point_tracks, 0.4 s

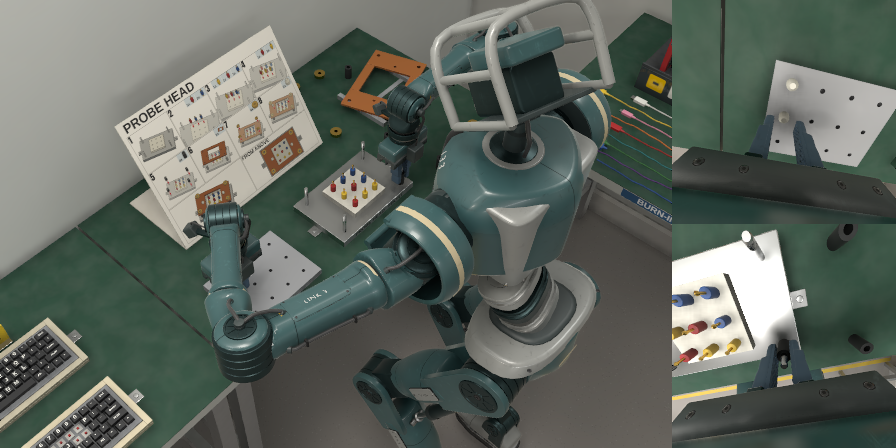R 141 -109 1762, 1 63 78, 68 -58 46, 17. L -194 124 1570, 1 63 78, 68 -58 46, 28. Base. Camera 1357, -1 -62 -78
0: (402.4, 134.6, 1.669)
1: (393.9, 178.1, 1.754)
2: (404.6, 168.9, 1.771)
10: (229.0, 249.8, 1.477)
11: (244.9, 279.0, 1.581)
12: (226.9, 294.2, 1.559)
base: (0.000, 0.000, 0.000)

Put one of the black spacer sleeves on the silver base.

0: (402.3, 135.6, 1.672)
1: (396.2, 176.8, 1.761)
2: (402.0, 171.8, 1.771)
10: (229.0, 249.6, 1.477)
11: (244.8, 279.0, 1.581)
12: (226.8, 294.1, 1.559)
